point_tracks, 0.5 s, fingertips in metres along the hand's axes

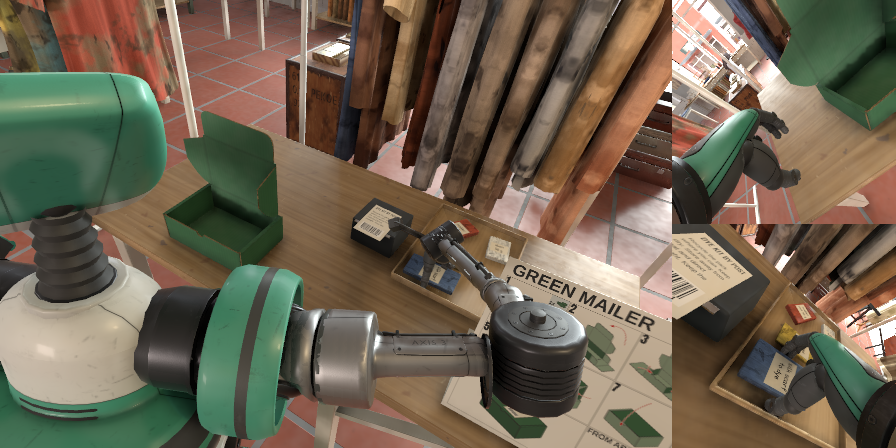R 230 114 944, -6 75 66, 53 -54 66, 76, tips 15 1 124, 24 92 125, 7 93 125, -10 40 66, -21 39 60. L -529 -128 953, 1 67 74, -64 57 -51, 59, tips 14 -9 124, 24 -84 125, 6 -84 125, -9 -40 66, -22 -39 60. Base. Camera 714, 7 -75 -66
0: (442.7, 233.9, 0.864)
1: (422.9, 283.0, 0.912)
2: (437.7, 258.2, 0.975)
3 thumb: (0.015, 0.001, 0.124)
4 index: (0.024, 0.092, 0.125)
5 middle: (0.007, 0.093, 0.125)
6 ring: (-0.010, 0.040, 0.066)
7 little: (-0.021, 0.039, 0.060)
10: (93.9, 127.9, 0.864)
11: (101.4, 178.4, 0.932)
12: (131.7, 162.0, 0.973)
13 thumb: (0.014, -0.009, 0.124)
14 index: (0.024, -0.084, 0.125)
15 middle: (0.006, -0.084, 0.125)
16 ring: (-0.009, -0.040, 0.066)
17 little: (-0.022, -0.039, 0.060)
base: (0.000, 0.000, 0.000)

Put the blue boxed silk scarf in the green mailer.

0: (442.6, 234.5, 0.865)
1: (423.7, 282.1, 0.917)
2: (437.0, 259.9, 0.973)
3 thumb: (0.015, 0.006, 0.124)
4 index: (0.024, 0.087, 0.125)
5 middle: (0.007, 0.088, 0.125)
10: (94.0, 127.8, 0.864)
11: (101.3, 178.4, 0.932)
12: (131.9, 162.0, 0.973)
14 index: (0.024, -0.083, 0.125)
17 little: (-0.021, -0.040, 0.060)
